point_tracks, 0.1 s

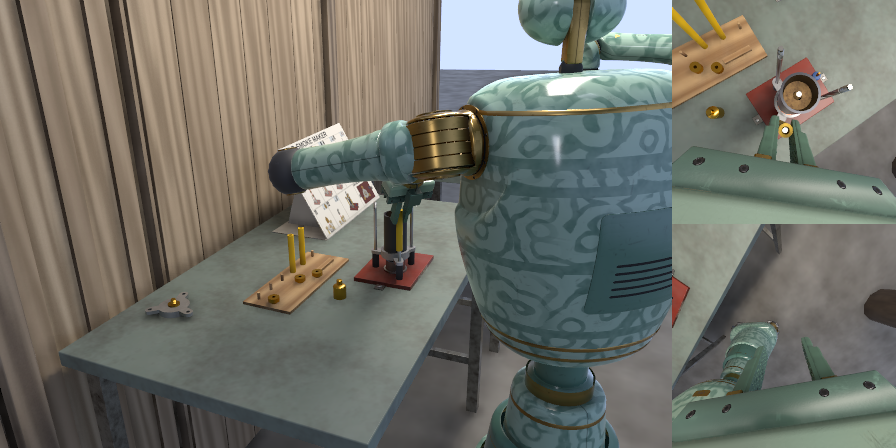R 608 -231 1444, 4 94 35, 89 -19 41, 48. L 151 -16 1374, -12 70 70, 94 -15 31, 15. Base. Camera 654, -4 -93 -36
0: (582.8, 82.0, 1.402)
1: (567.5, 132.5, 1.430)
2: (587.1, 129.1, 1.457)
10: (408.8, 178.1, 1.290)
11: (405.1, 215.2, 1.379)
12: (391.7, 217.4, 1.368)
base: (0.000, 0.000, 0.000)

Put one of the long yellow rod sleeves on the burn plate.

0: (582.8, 82.0, 1.402)
1: (567.5, 132.6, 1.430)
2: (587.2, 129.2, 1.458)
10: (408.6, 188.2, 1.297)
11: (404.3, 224.4, 1.386)
12: (392.4, 226.4, 1.377)
